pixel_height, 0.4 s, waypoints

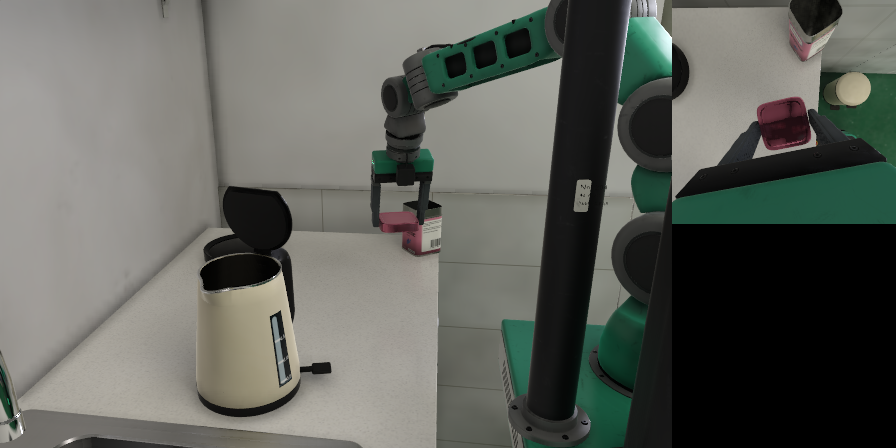R 117 383 1101, -3 97 24, 100 1 9, 81. Camera 528, -1 34 94, 100 2 0

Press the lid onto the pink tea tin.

R418192153500461499488
